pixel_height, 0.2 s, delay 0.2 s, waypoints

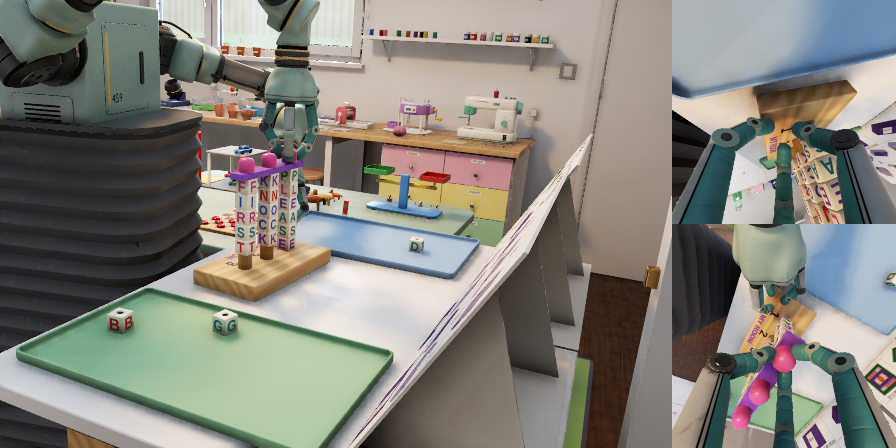R -74 183 1073, 0 100 0, 88 0 -47, 20, tips 0 -19 145, 18 8 146, -14 9 145. L -96 339 1128, 0 79 -62, 100 0 0, 24, tips 0 19 147, 20 -9 148, -16 -9 147. Base. Camera 395, 2 28 96, 100 -5 0

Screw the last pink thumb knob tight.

R288152212500510500485t500521488i470489481m520481483 L276228052500500500509t500500500i512495503m500500500 B500499501
